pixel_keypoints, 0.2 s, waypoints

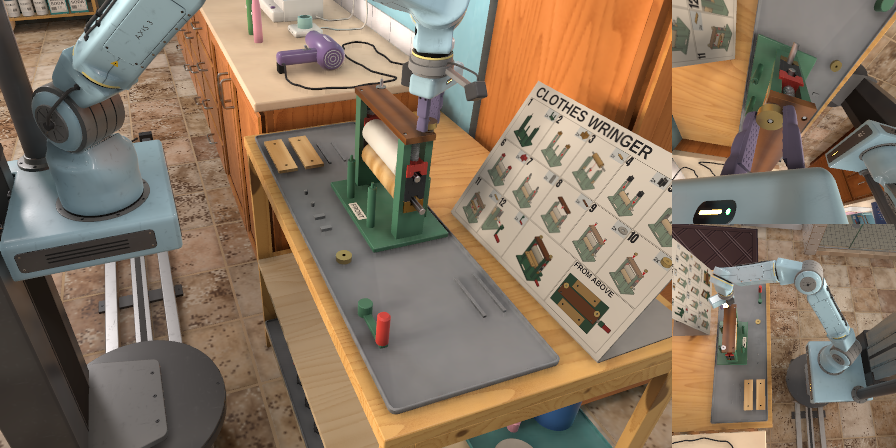R 147 -168 909, -1 81 59, -62 46 -64, 28. Base. Camera 644, 1 -81 -58

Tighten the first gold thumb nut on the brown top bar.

R592239505594343496575349513 B500500500
